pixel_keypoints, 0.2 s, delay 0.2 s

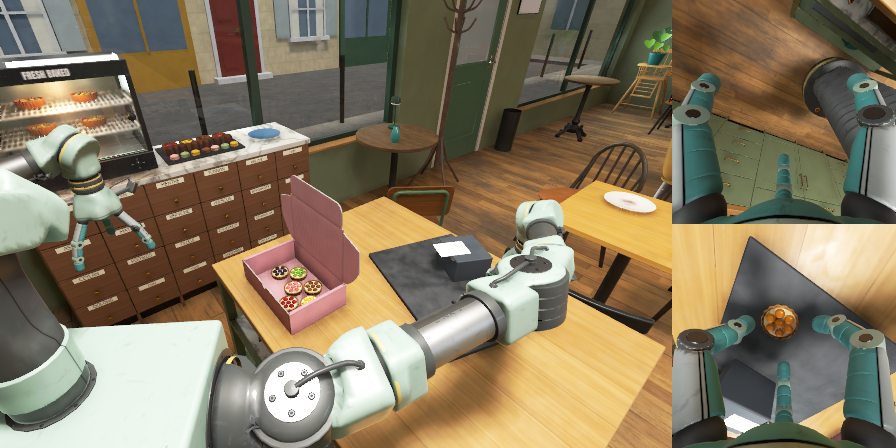R 443 182 858, 6 81 58, -92 27 -28, 73, tips 0 -45 146, 38 22 146, -39 22 146. L -524 51 809, 0 84 54, 100 -4 6, 142, tips 0 82 147, 71 -41 147, -71 -41 147. Base. Camera 687, 0 -84 -54

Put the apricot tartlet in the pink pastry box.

R688559514690602514660622512t500500500i500500500m500500500 L260464500314528500244533500 B500500500
